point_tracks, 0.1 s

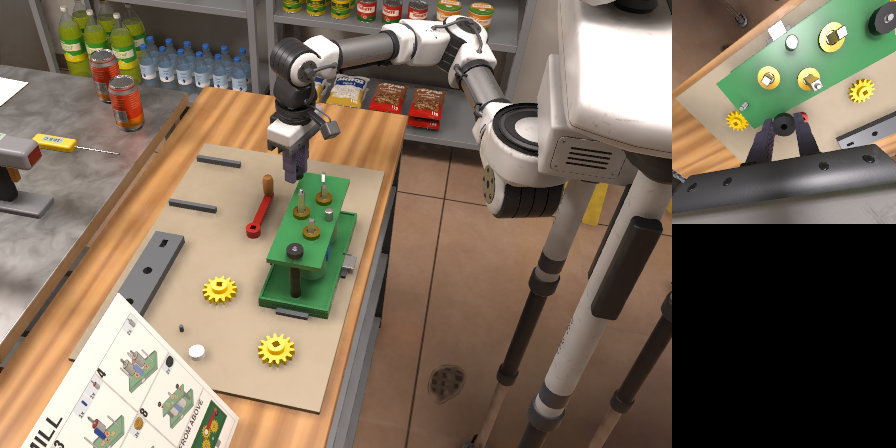R -74 -99 1209, -3 74 68, -51 57 -65, 28. Base. Camera 938, 3 -73 -68
0: (294.6, 115.3, 1.128)
1: (302.0, 163.3, 1.224)
2: (288.1, 176.6, 1.193)
base: (0.000, 0.000, 0.000)

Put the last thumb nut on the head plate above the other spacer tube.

0: (307.9, 106.4, 1.135)
1: (309.2, 157.9, 1.224)
2: (306.5, 164.2, 1.209)
